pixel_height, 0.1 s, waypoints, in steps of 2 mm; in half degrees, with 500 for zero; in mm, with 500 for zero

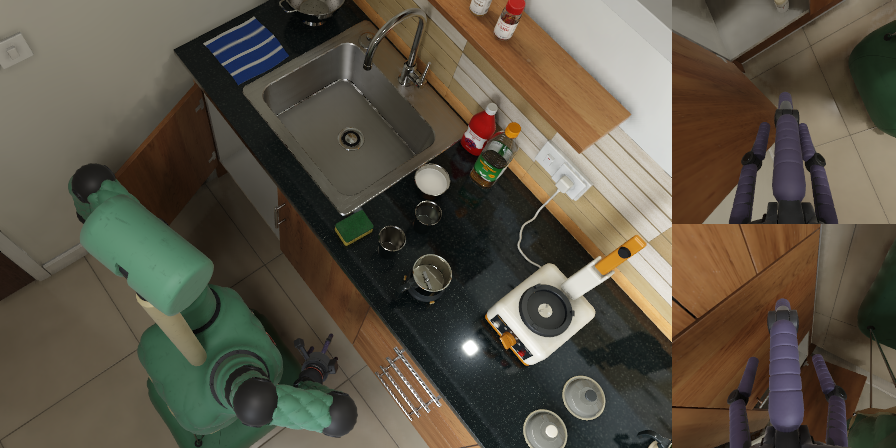R 102 1957 395, 28 71 65, -27 71 -65, 84. L -510 1887 804, 42 85 31, 60 -1 -80, 42. Camera 2508, 6 92 39, 100 -7 0

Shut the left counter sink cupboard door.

R325347276500500500500 L109212343499513502499
